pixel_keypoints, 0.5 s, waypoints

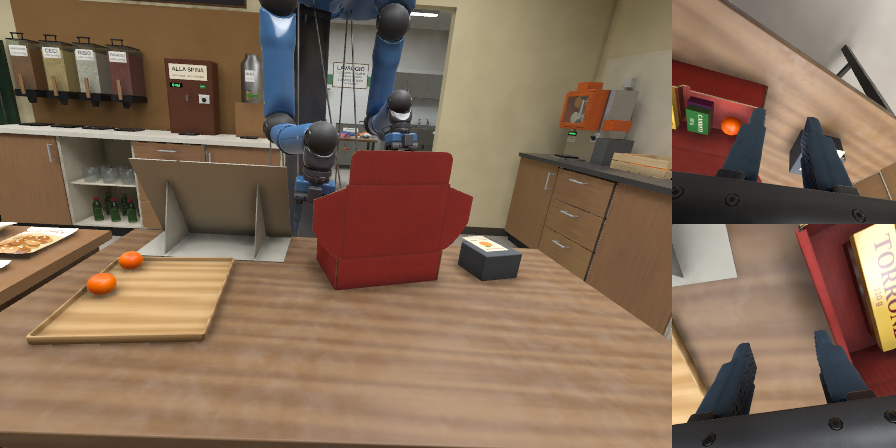R -66 6 876, -15 92 37, 99 12 10, 55. L 215 -168 1125, 5 100 8, 92 -8 39, 34. Base. Camera 424, 6 -95 -32

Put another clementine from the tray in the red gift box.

R391435442375503457406514424 L563366500 B500500500
